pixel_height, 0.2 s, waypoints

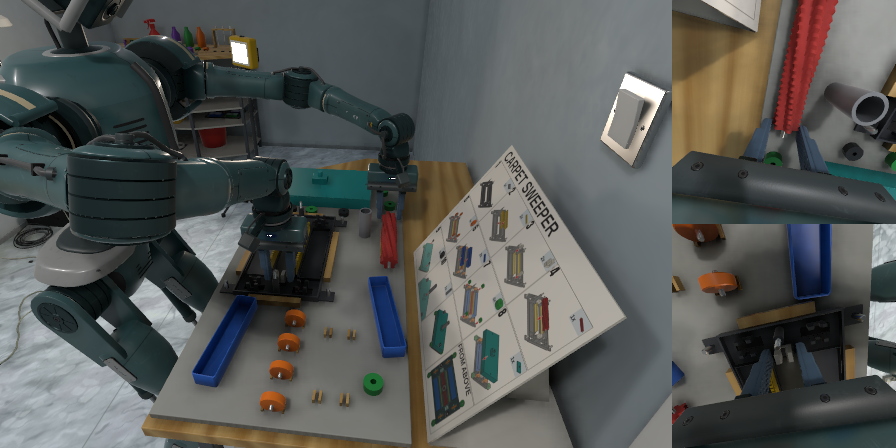R -112 500 580, 0 100 0, -99 0 11, 34. L 126 504 804, 0 100 0, -99 0 12, 35. Base. Camera 543, 0 55 83, 100 0 0

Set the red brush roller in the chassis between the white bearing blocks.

R278268054 L388212039500500500465
